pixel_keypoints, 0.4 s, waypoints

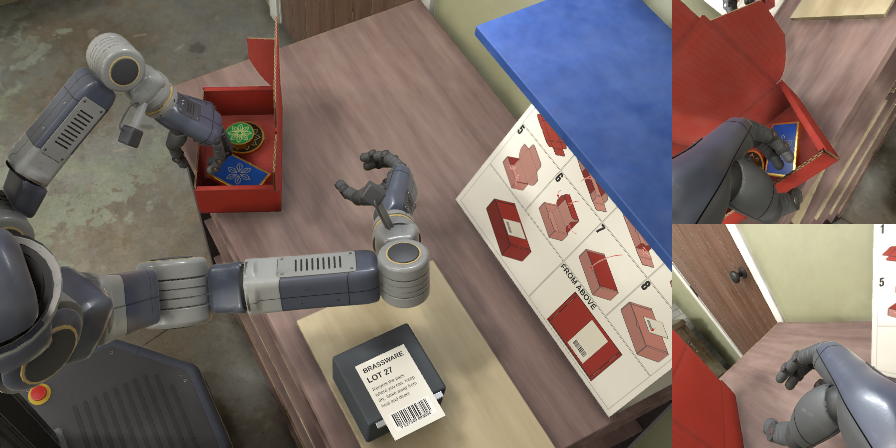R 31 -75 1212, -63 -27 73, 69 -63 36, 42, tips 15 18 125, 23 75 125, 6 75 126, -10 40 66, -22 39 60. L -226 -100 1315, -14 53 84, -99 -5 -13, 29, tips 15 -25 124, 24 -69 126, 6 -69 125, -10 -40 66, -21 -39 60. Base. Camera 1878, 0 -54 -84

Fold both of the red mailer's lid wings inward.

R574452500504444500534404501t500500500i500500500m500500500r500500500l500500500 L362348513352415512374417511t500494500i500507500m500506500r500500500l500500500 B500500500
